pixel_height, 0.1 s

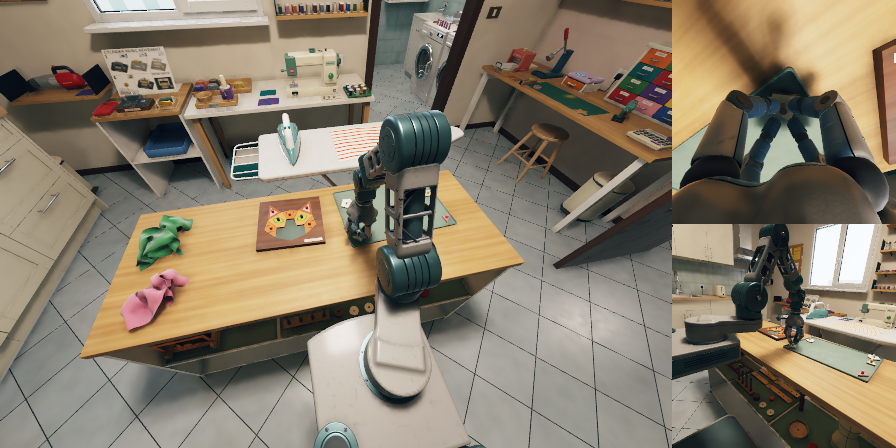R 93 705 529, 0 100 1, -43 -1 90, 22, tips 0 -21 157, 21 0 157, 0 20 157, -20 0 158. Base. Camera 752, 0 78 62, 100 0 0

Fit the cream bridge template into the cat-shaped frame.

R359231035500500500501t500499499i500500500m500501500r500500500 B500500500
